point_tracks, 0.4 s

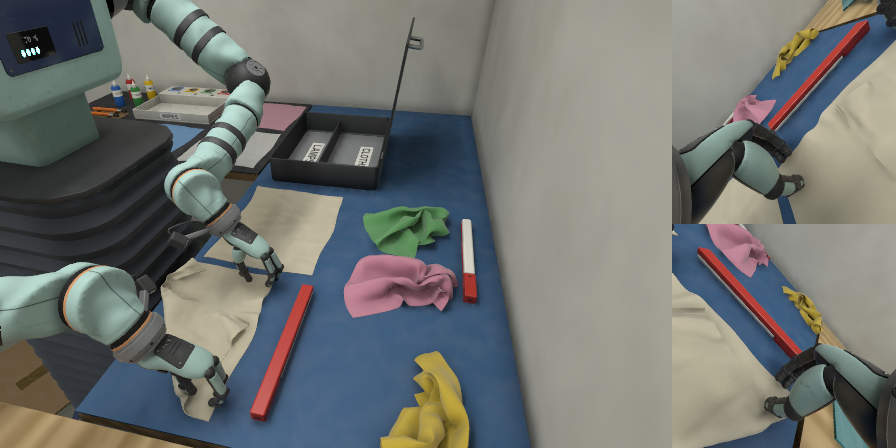R -186 234 551, 0 82 58, 97 13 -18, 23, tips 13 22 105, 18 57 106, 3 57 106. L -144 102 735, 2 81 58, -97 -11 19, 27, tips 12 -20 104, 18 -59 105, 4 -59 105. Base. Camera 527, 0 -81 -58
0: (183.2, 334.5, 0.481)
1: (188.5, 387.2, 0.555)
2: (216.4, 393.5, 0.547)
3: (0.013, 0.022, 0.105)
4: (0.018, 0.057, 0.106)
5: (0.003, 0.057, 0.106)
10: (248.1, 225.9, 0.665)
11: (246.0, 276.0, 0.739)
12: (269.5, 279.6, 0.730)
13: (0.012, -0.020, 0.104)
14: (0.018, -0.059, 0.105)
15: (0.004, -0.059, 0.105)
base: (0.000, 0.000, 0.000)

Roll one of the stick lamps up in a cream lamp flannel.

0: (183.4, 334.9, 0.483)
1: (188.5, 387.5, 0.556)
2: (216.5, 393.8, 0.549)
10: (248.0, 226.9, 0.668)
11: (246.3, 277.2, 0.742)
12: (269.6, 280.5, 0.733)
13: (0.013, -0.020, 0.104)
14: (0.017, -0.059, 0.105)
